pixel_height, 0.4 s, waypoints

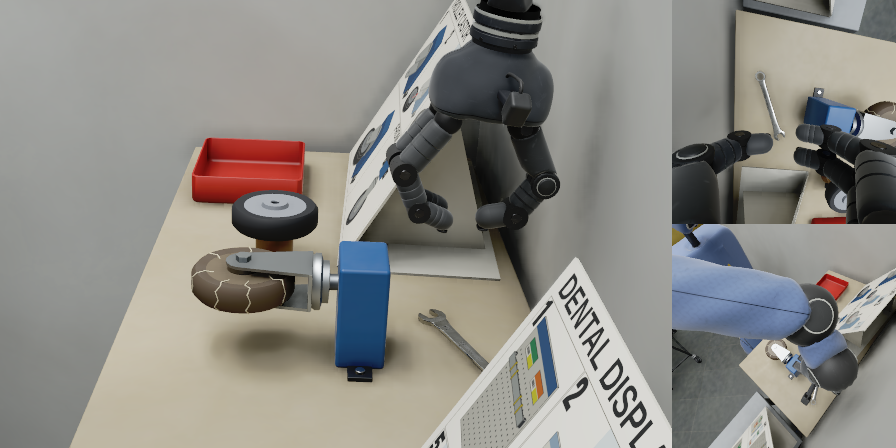R 135 354 851, -11 99 4, -99 -10 -7, 24, tips 0 -24 159, 15 23 160, -15 23 160. Base. Camera 494, 2 39 92, 100 -4 0

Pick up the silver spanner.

R489293082497462494499t500501500i500499500m500499500 B500500500
